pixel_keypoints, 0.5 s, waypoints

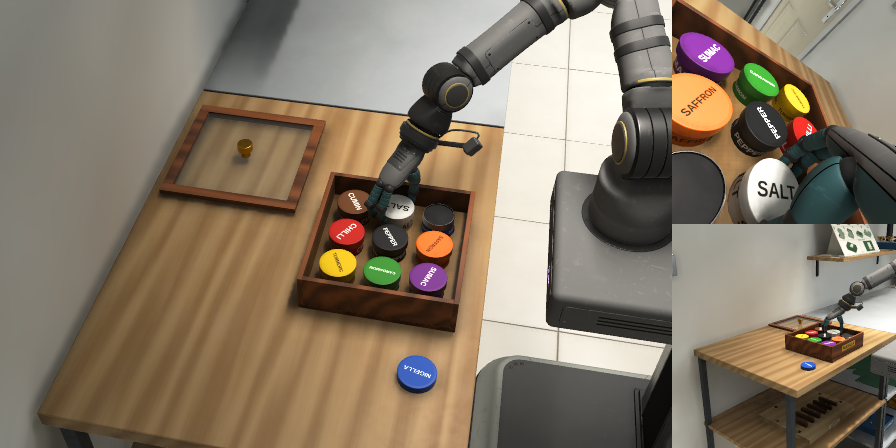R 97 -26 1437, 0 70 72, -79 44 -43, 52, tips 12 4 104, 18 69 105, 3 68 105. Base. Camera 1887, -1 -70 -72

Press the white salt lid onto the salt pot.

R561375481580440485537477479t501490500i500515500m500515500 B500500500
